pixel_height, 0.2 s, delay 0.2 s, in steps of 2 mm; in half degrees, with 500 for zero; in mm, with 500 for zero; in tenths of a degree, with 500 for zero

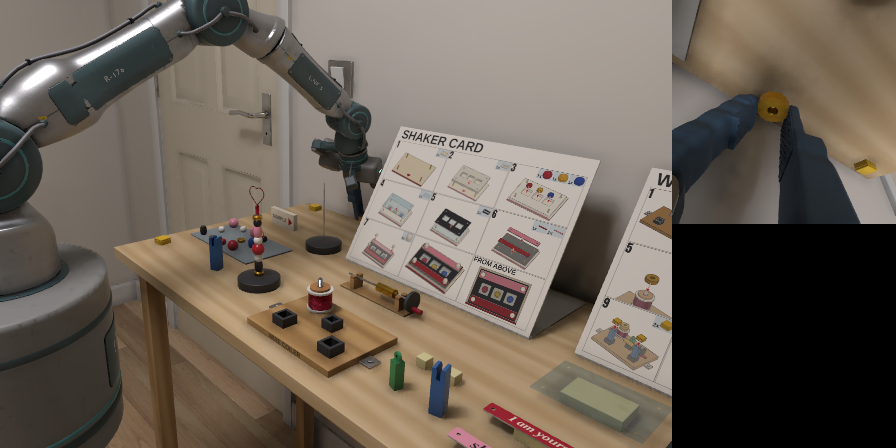R 68 400 1265, 16 94 30, -90 1 44, 28. Base. Camera 1245, 1 32 95, 100 -2 0

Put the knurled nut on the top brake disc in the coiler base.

R358193448500500500472 B500500500
